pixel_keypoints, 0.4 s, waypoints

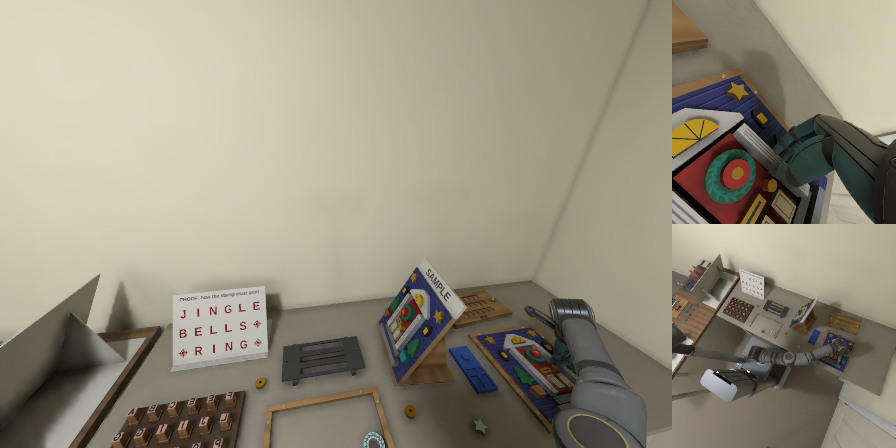R 630 387 632, -14 93 34, 97 6 24, 9, tips 11 28 104, 20 49 105, 6 50 105. Base. Camera 642, 0 -92 -39

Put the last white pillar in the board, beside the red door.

R744657496718704505723703502t502517494i499492497m499492496
